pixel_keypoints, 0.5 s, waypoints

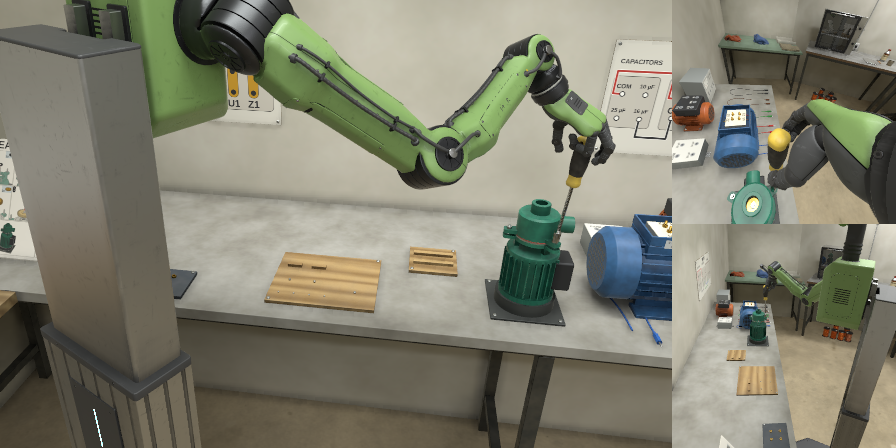R 465 -139 1131, 18 66 73, 81 32 -49, 56, tips 15 11 124, 23 82 125, 7 82 125, -10 40 66. Base. Camera 767, 2 -89 -46

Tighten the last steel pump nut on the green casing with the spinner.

R756305513724386495762394508t500500500i500500500m500500500r500500500 B500500500
